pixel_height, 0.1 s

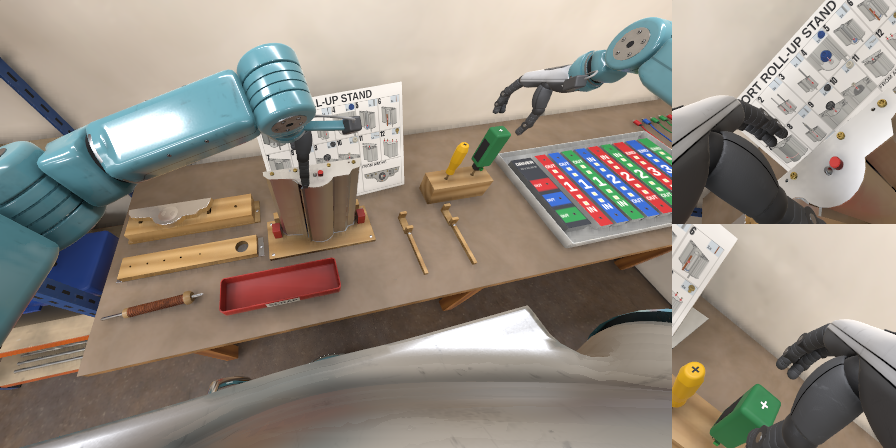R 419 358 537, -10 99 2, -24 -4 97, 66, tips 15 6 124, 24 87 125, 6 87 125. L -68 339 369, 0 100 1, 20 1 -98, 91, tips 15 6 124, 24 -99 125, 6 -101 125. Base. Camera 622, 0 84 55, 100 0 0

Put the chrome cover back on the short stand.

R509117264500500500501t500500500i500501500m500500500 L274161286500500500499t500500500i500500500m500502500 B500500500
